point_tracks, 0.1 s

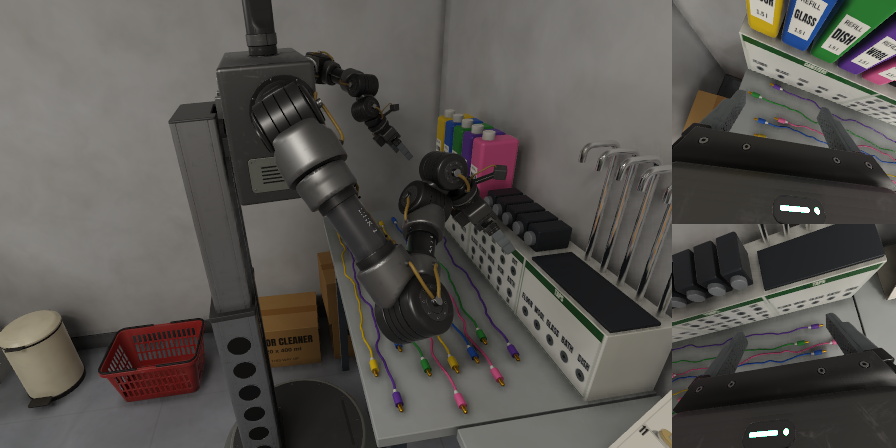R 351 21 896, 66 62 42, 11 47 -87, 110. L 234 -253 1434, 66 60 46, 26 39 -88, 100. Base. Camera 745, -6 -88 -46
0: (465.2, 197.5, 0.846)
1: (481.3, 218.8, 0.953)
2: (508.2, 248.1, 0.840)
10: (380.6, 127.3, 1.380)
11: (408.4, 155.4, 1.381)
12: (394.6, 147.5, 1.488)
base: (0.000, 0.000, 0.000)

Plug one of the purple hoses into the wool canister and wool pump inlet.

0: (470.2, 214.9, 0.862)
1: (493.0, 240.2, 0.945)
2: (503.1, 264.9, 0.867)
10: (388.1, 138.1, 1.405)
11: (414.2, 163.5, 1.420)
12: (400.6, 161.0, 1.498)
